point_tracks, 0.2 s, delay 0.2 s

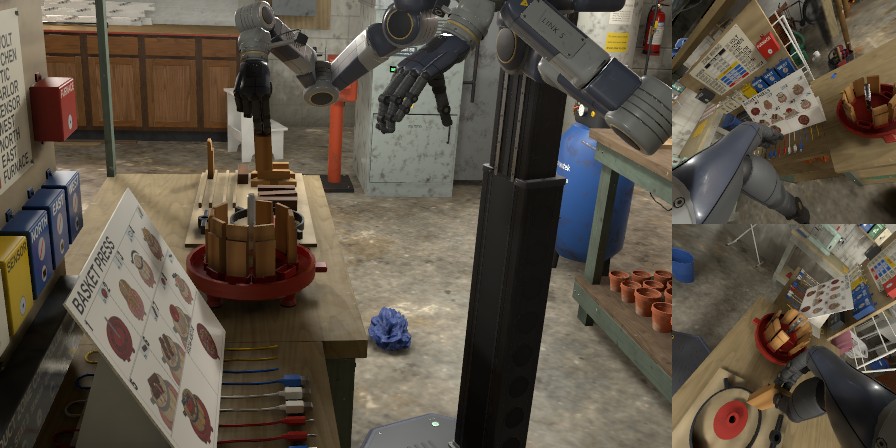R -161 -215 1622, 0 88 47, 2 47 -88, 5, tips 15 35 124, 24 55 126, 6 56 125, -10 43 56, -22 42 51. L 125 -162 1166, -4 94 34, 90 -11 42, 96, tips 15 12 123, 21 -106 124, 4 -106 125, -13 -107 122, -28 -104 102. Base. Camera 621, 4 -94 -34
0: (258.9, 71.6, 1.565)
1: (262.2, 123.1, 1.633)
2: (261.3, 127.2, 1.611)
3: (0.015, 0.035, 0.124)
4: (0.024, 0.055, 0.126)
5: (0.006, 0.056, 0.125)
6: (-0.010, 0.043, 0.056)
7: (-0.022, 0.042, 0.051)
10: (420.6, 42.4, 1.126)
11: (445.4, 118.4, 1.190)
12: (382.2, 122.2, 1.142)
13: (0.015, 0.012, 0.123)
14: (0.021, -0.106, 0.124)
15: (0.004, -0.106, 0.125)
16: (-0.013, -0.107, 0.122)
17: (-0.028, -0.104, 0.102)
base: (0.000, 0.000, 0.000)

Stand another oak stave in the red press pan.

0: (269.9, 74.1, 1.469)
1: (269.2, 128.2, 1.538)
2: (271.4, 132.0, 1.522)
3: (0.016, 0.051, 0.119)
4: (0.022, 0.047, 0.123)
5: (0.006, 0.049, 0.122)
6: (-0.010, 0.042, 0.056)
7: (-0.021, 0.041, 0.051)
10: (420.8, 42.5, 1.126)
11: (445.5, 118.5, 1.190)
12: (382.4, 122.3, 1.142)
